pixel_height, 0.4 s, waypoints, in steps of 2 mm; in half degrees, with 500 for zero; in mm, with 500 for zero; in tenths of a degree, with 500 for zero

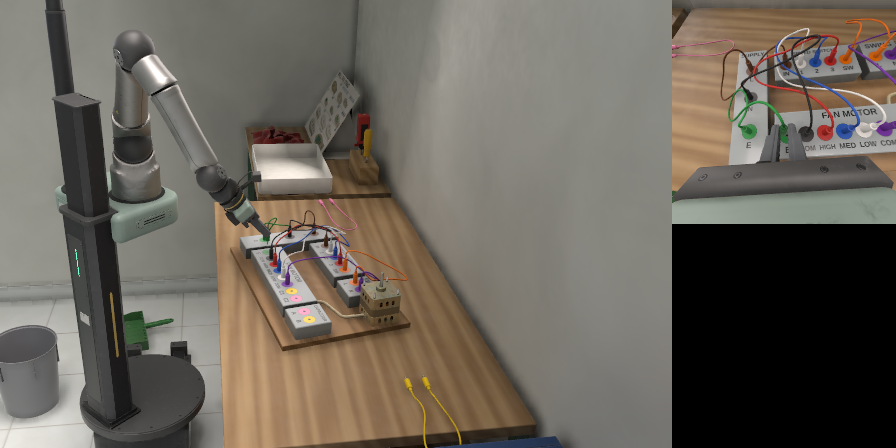R -154 828 1668, 59 77 24, 37 1 -93, 10. Base. Camera 1805, 2 43 90, 100 -5 0

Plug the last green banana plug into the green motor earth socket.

R264234482499500500490 B500500500
